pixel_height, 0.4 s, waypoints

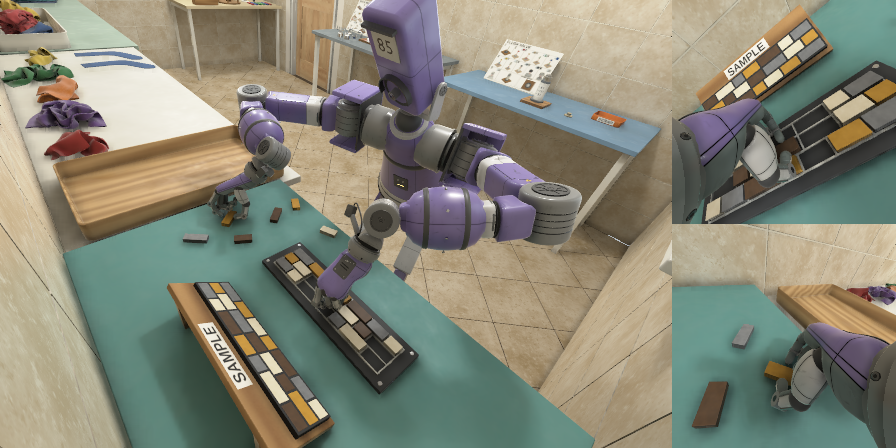R -235 600 699, -5 93 -37, -99 0 14, 16, tips 17 25 107, 17 68 108, 7 44 75, -10 40 66. L 56 584 436, 8 99 7, 74 -10 67, 9, tips 18 -30 107, 18 -62 108, 7 -45 63, -10 -43 56. Base. Camera 605, 7 64 76, 99 -10 0

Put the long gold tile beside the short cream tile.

R228218006500498499491t501505500i501491500m500500500r500500499 L331300019500500500491t500498499i500502499r500501500 B500500500
